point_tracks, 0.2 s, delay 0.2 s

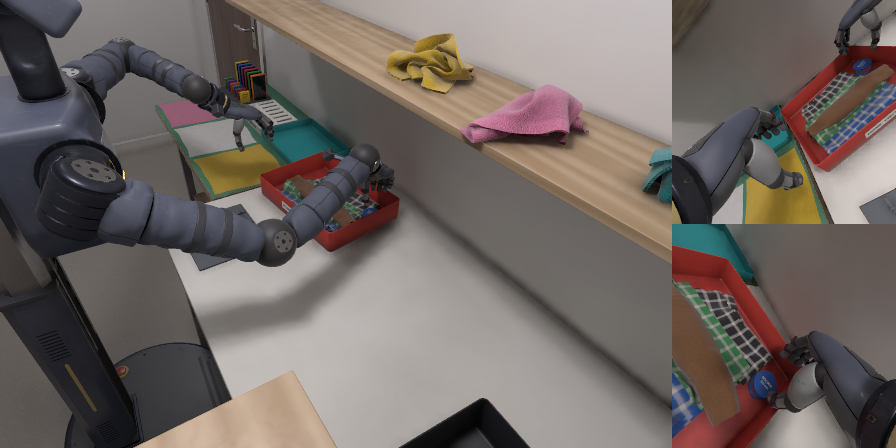R 98 -82 1220, 3 72 69, 39 -65 66, 58, tips 15 10 124, 22 83 126, 4 83 125, -13 84 121, -27 86 109. L -234 -240 1271, 14 72 68, -88 41 -26, 73, tips 15 -3 125, 21 -91 125, 4 -91 125, -13 -91 122, -27 -91 109. Base. Camera 1588, 1 -78 -62
0: (371.4, 158.3, 1.137)
1: (365.3, 202.2, 1.194)
2: (374.7, 185.4, 1.245)
3: (0.015, 0.010, 0.124)
4: (0.022, 0.083, 0.126)
5: (0.004, 0.083, 0.125)
6: (-0.013, 0.084, 0.121)
7: (-0.027, 0.086, 0.109)
10: (243.3, 103.4, 1.190)
11: (239.9, 146.6, 1.259)
12: (269.3, 135.2, 1.283)
13: (0.015, -0.003, 0.125)
14: (0.021, -0.091, 0.125)
15: (0.004, -0.091, 0.125)
16: (-0.013, -0.091, 0.122)
17: (-0.027, -0.091, 0.109)
base: (0.000, 0.000, 0.000)

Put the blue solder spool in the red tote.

0: (369.5, 155.8, 1.110)
1: (360.6, 204.2, 1.159)
2: (376.2, 180.3, 1.229)
3: (0.015, -0.010, 0.123)
4: (0.021, 0.100, 0.126)
5: (0.004, 0.104, 0.125)
6: (-0.013, 0.101, 0.122)
7: (-0.027, 0.100, 0.104)
16: (-0.013, -0.091, 0.121)
17: (-0.027, -0.093, 0.107)
